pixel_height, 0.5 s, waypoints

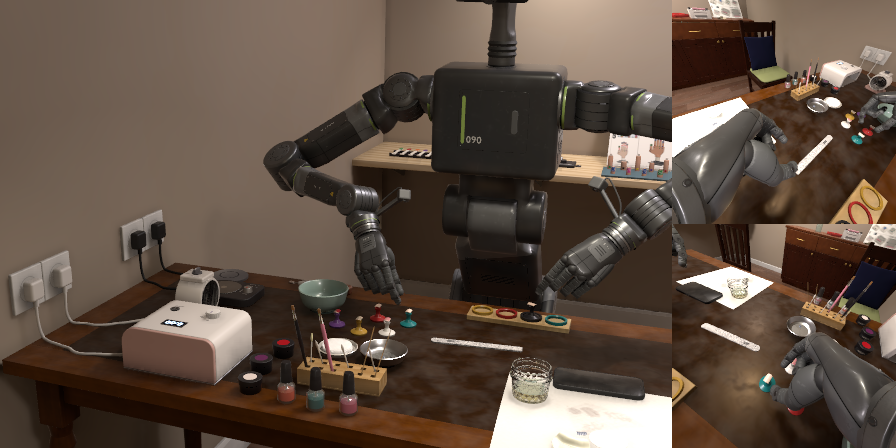R 129 595 1548, 45 89 -8, -17 0 -99, 18, tips 15 23 124, 15 70 125, 6 43 74, -10 40 66, -21 39 60. L 396 518 1398, -50 76 40, 63 1 77, 19, tips 15 -23 124, 16 -71 126, 6 -43 74, -10 -40 66, -21 -38 59. Base. Camera 662, 0 28 96, 100 0 0

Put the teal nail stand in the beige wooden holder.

R397296062500500500499t500500501i501500500m499500500r500500499l501500500 L549280170506492507501t500501500i500500500m500500500r500500500l500500500 B500500500
